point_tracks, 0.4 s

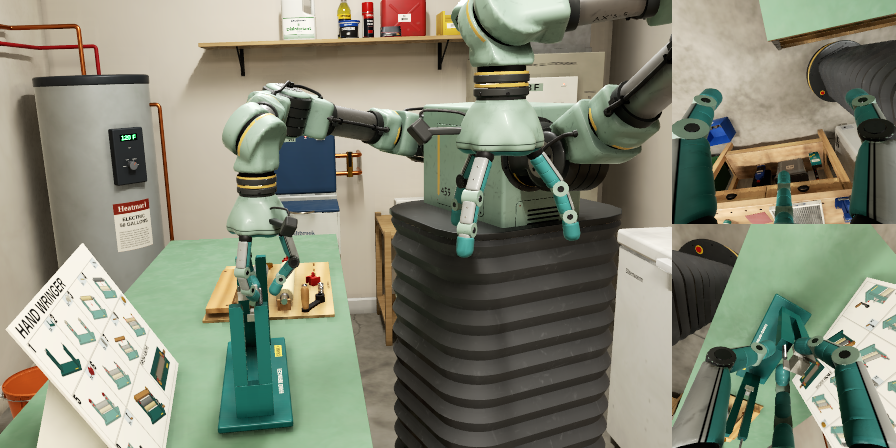R -117 99 964, 1 97 23, -99 4 -10, 27, tips 0 -19 145, 20 10 146, -20 10 146. L 188 6 719, 3 97 23, -37 -20 91, 142, tips 0 82 147, 71 -41 147, -71 -41 147. Base. Camera 539, -3 -97 -22
0: (256.9, 211.5, 0.936)
1: (275.1, 286.1, 0.967)
2: (244.9, 287.4, 0.962)
3: (0.000, -0.019, 0.145)
4: (0.020, 0.010, 0.146)
5: (-0.020, 0.010, 0.146)
10: (499.1, 123.9, 0.692)
11: (457.7, 215.2, 0.793)
12: (543.8, 244.1, 0.646)
13: (0.000, 0.082, 0.147)
14: (0.071, -0.041, 0.147)
15: (-0.071, -0.041, 0.147)
base: (0.000, 0.000, 0.000)

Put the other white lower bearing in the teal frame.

0: (257.6, 223.7, 0.940)
1: (270.8, 297.8, 0.970)
2: (250.2, 298.8, 0.966)
4: (0.015, 0.009, 0.144)
5: (-0.015, 0.009, 0.144)
10: (498.9, 123.8, 0.693)
11: (457.6, 215.2, 0.793)
12: (543.6, 243.9, 0.646)
